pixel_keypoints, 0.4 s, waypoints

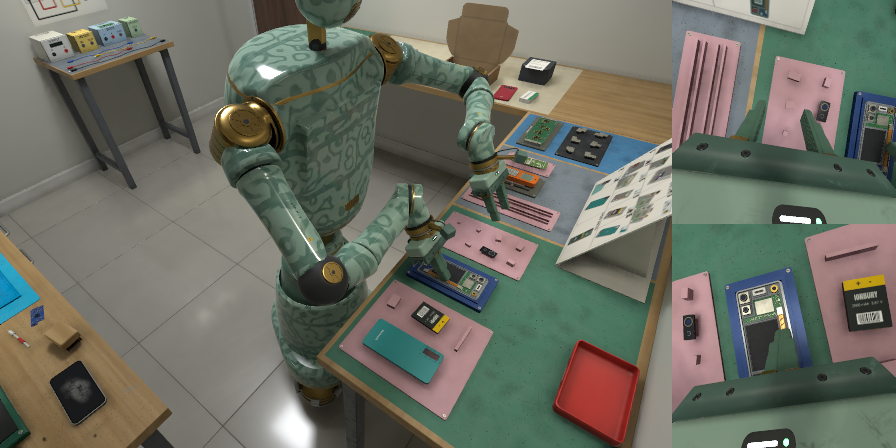R 258 121 926, 47 83 30, -62 55 -56, 0. L 427 -35 1009, 42 85 33, -64 53 -55, 50. Base. Camera 752, -4 -74 -67

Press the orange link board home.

R587510468611563483600585461 L649417499657490500668470500 B500500500
